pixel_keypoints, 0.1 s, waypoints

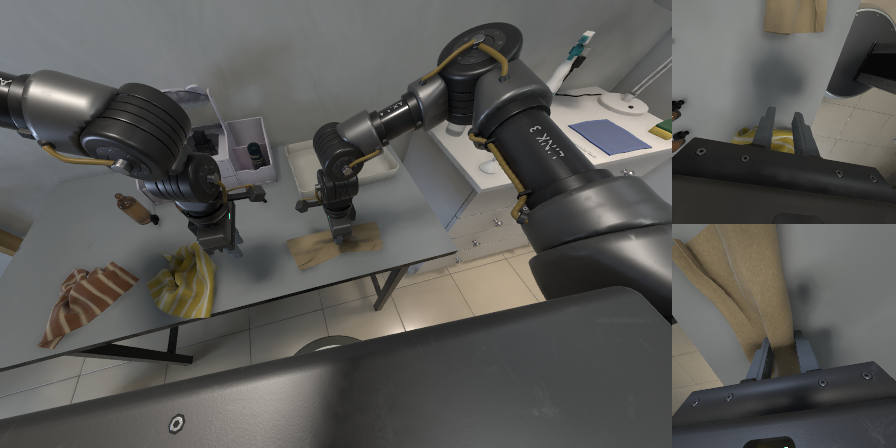R 2 31 642, 0 56 83, -24 -80 55, 29. L -221 50 499, 0 57 82, 24 80 -55, 24. Base. Head -11 55. Camera 562, 0 -57 -82

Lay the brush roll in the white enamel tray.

R500476500502524503498506496 L376483498401544499401519499 B499500499
